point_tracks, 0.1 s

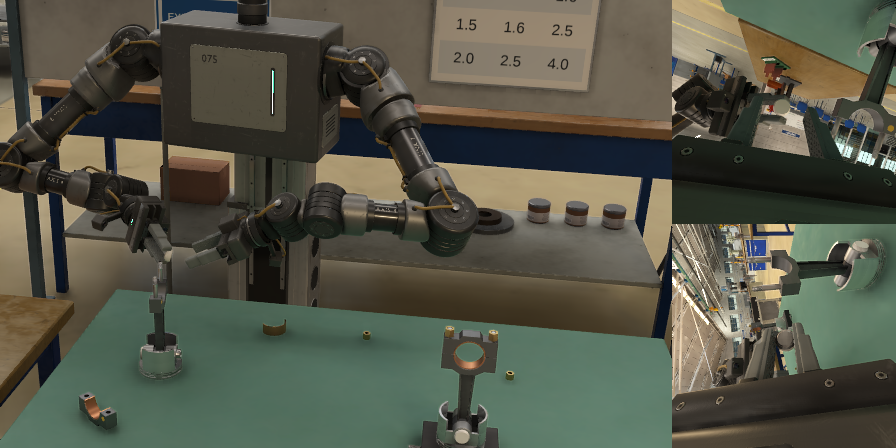R -340 56 1892, 49 57 -65, -33 82 47, 21. L -274 59 1885, -89 34 29, -9 49 -87, 48. Camera 969, 4 -92 -38
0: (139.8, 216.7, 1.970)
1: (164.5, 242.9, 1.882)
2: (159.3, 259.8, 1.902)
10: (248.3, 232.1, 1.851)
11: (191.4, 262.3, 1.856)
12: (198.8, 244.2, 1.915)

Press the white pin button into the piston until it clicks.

0: (142.2, 215.0, 1.969)
1: (165.7, 242.4, 1.882)
2: (162.9, 254.8, 1.896)
10: (248.2, 232.2, 1.850)
11: (191.3, 262.4, 1.855)
12: (198.8, 244.2, 1.914)
